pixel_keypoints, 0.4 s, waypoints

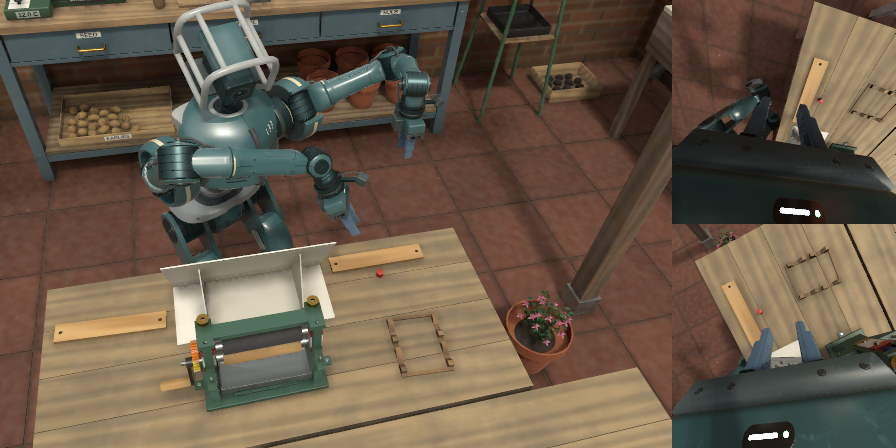R 44 2 1486, 43 68 59, -1 66 -75, 33. L 189 -208 1665, -5 68 73, 25 72 -65, 38. Base. Camera 1372, 5 -69 -73

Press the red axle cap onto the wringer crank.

R505474596528511586524531589 L573333500 B500500500
